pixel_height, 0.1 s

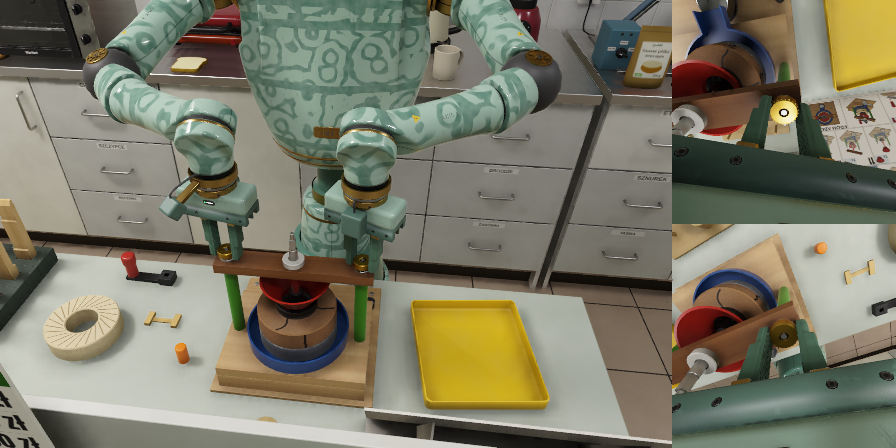R -177 543 629, 0 100 0, -95 0 31, 28. L 40 543 602, 0 100 0, 87 0 -49, 28. Base. Camera 790, 0 62 79, 100 0 0

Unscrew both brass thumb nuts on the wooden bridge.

R225248246500443501473 L362259248500444500473 B500500500
